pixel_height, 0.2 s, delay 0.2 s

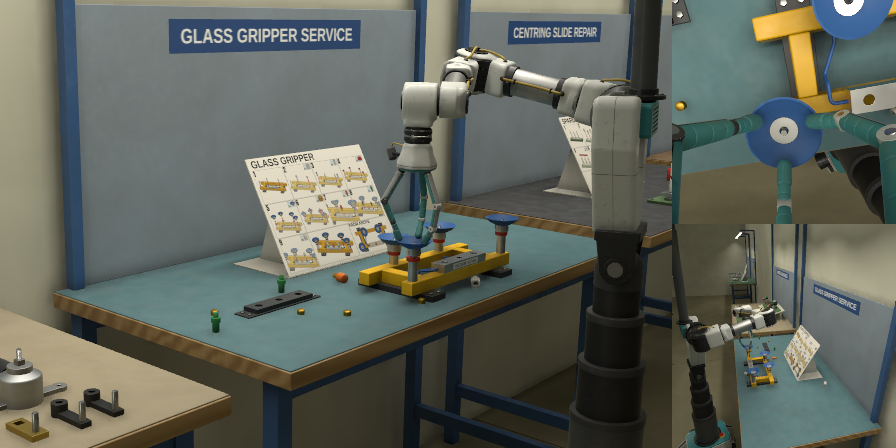R 177 474 2085, 0 100 0, 99 0 15, 50, tips 0 -31 199, 27 16 199, -27 16 199. Base. Camera 618, 0 21 98, 100 -2 0

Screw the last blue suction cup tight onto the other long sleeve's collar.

R413237140500625499508t500496501i503502501m496502500 B500500500
